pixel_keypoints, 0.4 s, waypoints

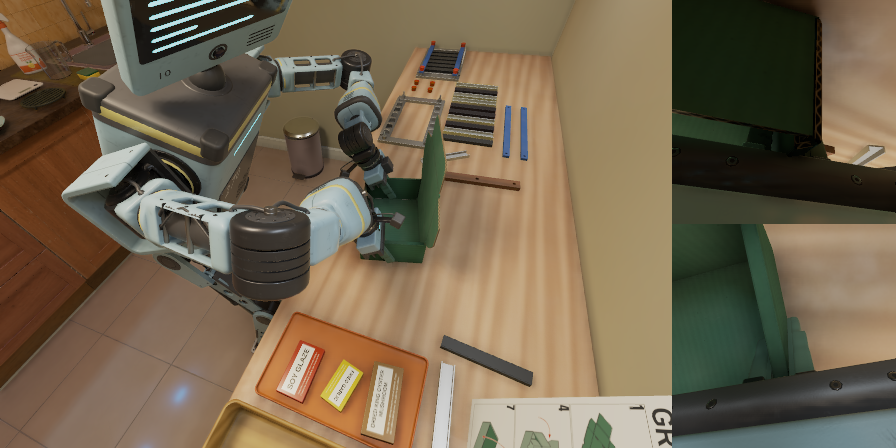R 134 79 795, 53 60 60, -14 75 -64, 9. L 166 -95 942, 55 61 57, 14 -74 65, 18. Base. Camera 677, -7 -66 -75

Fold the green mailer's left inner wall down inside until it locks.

R529511512553546504553556512 L535416519554453514554463521 B499500500
